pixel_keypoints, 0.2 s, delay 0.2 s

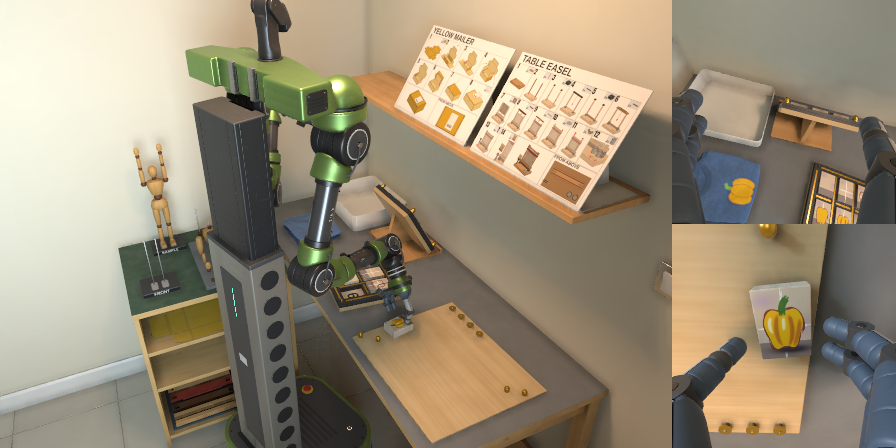R 208 295 1853, 4 86 50, -54 -41 74, 64, tips 0 -41 146, 12 41 147, -12 40 147. L -28 -370 2139, 76 26 59, 52 32 -80, 126, tips 0 75 145, 12 -74 147, -12 -74 147. Base. Camera 1268, -3 -86 -50

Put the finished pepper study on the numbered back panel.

R562599509570654506553632510t500500500i500500500m500501500 L467336500502359500482349500 B500500500
